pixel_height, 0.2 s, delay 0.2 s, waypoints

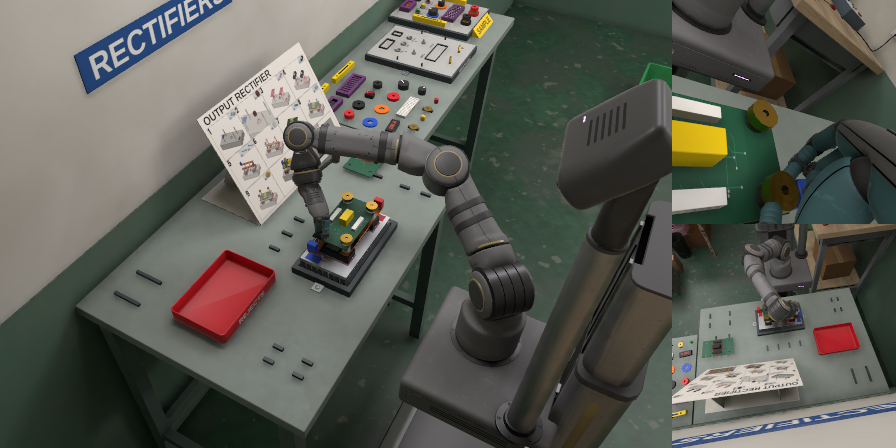R -33 930 904, 0 100 0, 27 0 -96, 12, tips 15 22 91, 15 55 92, 6 38 52. Base. Camera 1032, 0 71 71, 100 0 0

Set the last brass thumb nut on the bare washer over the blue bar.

R320231101500521500488t499508497i501493496m500500501 B500500500
